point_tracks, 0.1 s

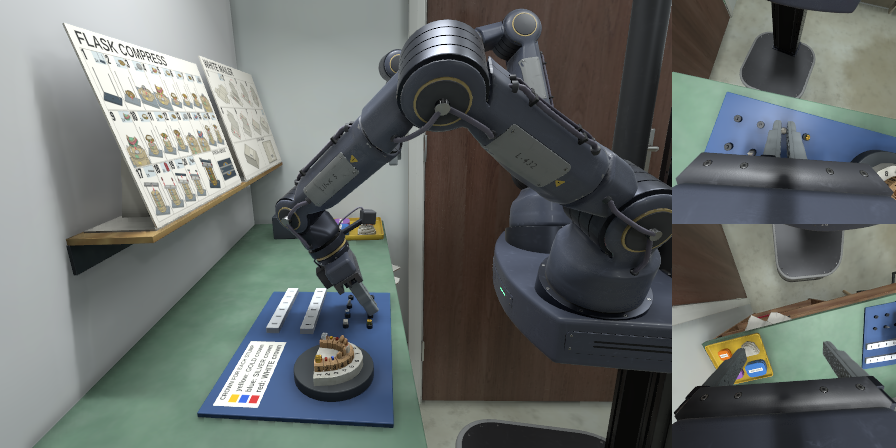R 155 -173 991, 5 96 27, -23 27 -93, 110. L 63 150 698, 54 80 25, 6 27 -96, 7. Camera 368, -5 -96 -27
0: (393.9, 108.9, 0.958)
1: (396.4, 154.3, 1.051)
2: (392.1, 159.8, 0.930)
10: (333.5, 253.6, 0.668)
11: (370.1, 308.0, 0.685)
12: (367.9, 301.0, 0.711)

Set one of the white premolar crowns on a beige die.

10: (333.5, 251.8, 0.667)
11: (369.8, 305.4, 0.688)
12: (368.2, 300.3, 0.707)
